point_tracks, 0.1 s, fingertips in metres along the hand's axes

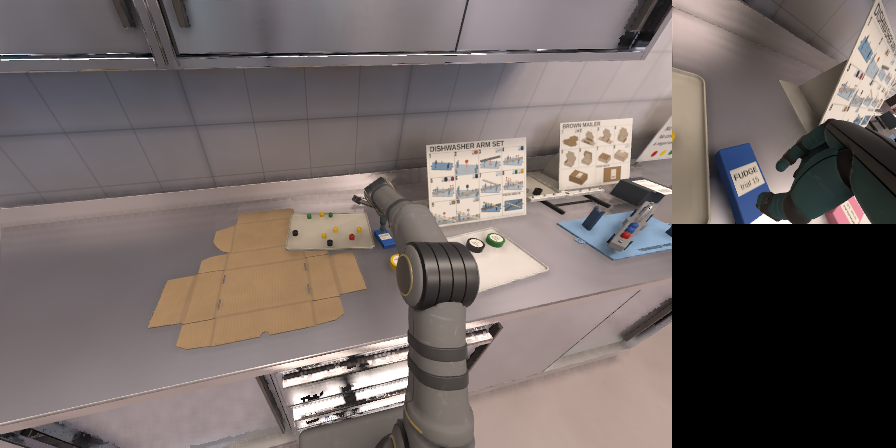R 167 12 797, -4 76 65, 70 -45 56, 15, tips 13 20 104, 13 59 105, 5 36 63. Base. Camera 565, 0 -80 -61
0: (393.4, 196.1, 0.719)
1: (383.2, 229.1, 0.787)
2: (389.5, 224.2, 0.807)
3 thumb: (0.013, 0.020, 0.104)
4 index: (0.013, 0.059, 0.105)
5 middle: (0.005, 0.036, 0.063)
base: (0.000, 0.000, 0.000)

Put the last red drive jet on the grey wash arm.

0: (373.9, 196.4, 0.737)
1: (367.2, 229.7, 0.801)
2: (372.2, 224.2, 0.824)
